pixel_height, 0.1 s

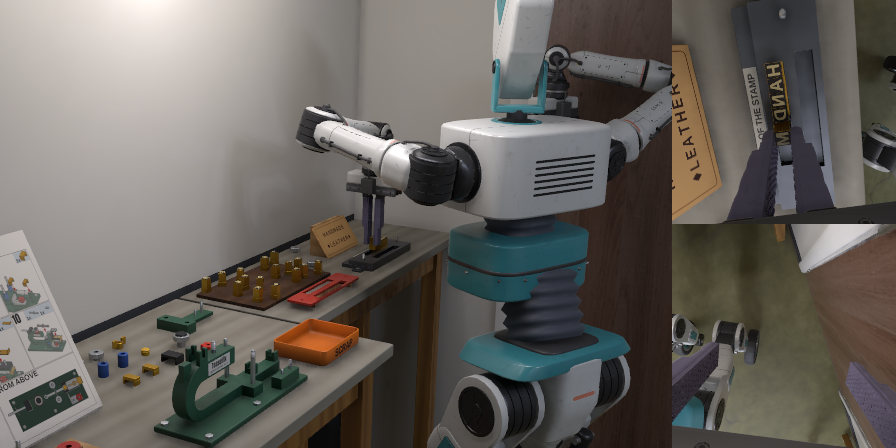R 528 392 2221, 0 100 0, 82 0 57, 128. L 103 581 2186, 0 100 0, 89 0 -46, 14. Base. Camera 632, 1 24 97, 100 -2 0

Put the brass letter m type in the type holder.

L372239048500500500486 B500500500
